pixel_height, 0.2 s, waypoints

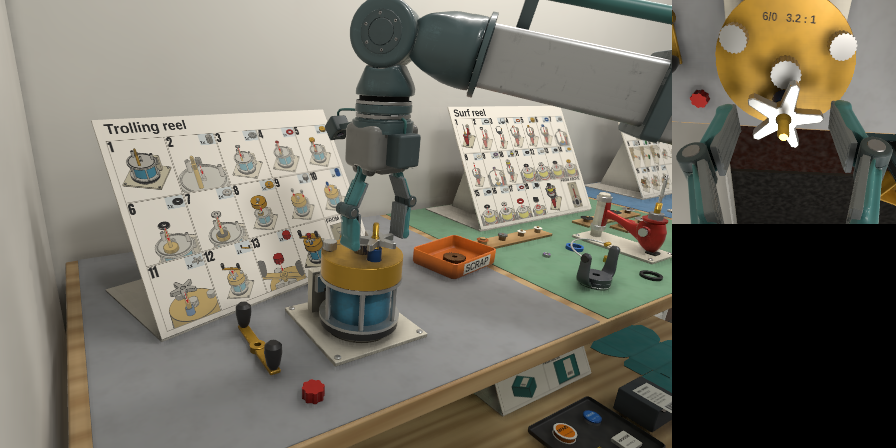R 55 188 524, 0 100 0, 81 0 59, 67. Base. Camera 336, 1 32 95, 100 -3 0

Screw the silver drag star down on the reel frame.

R375233147500465500499 B499500500
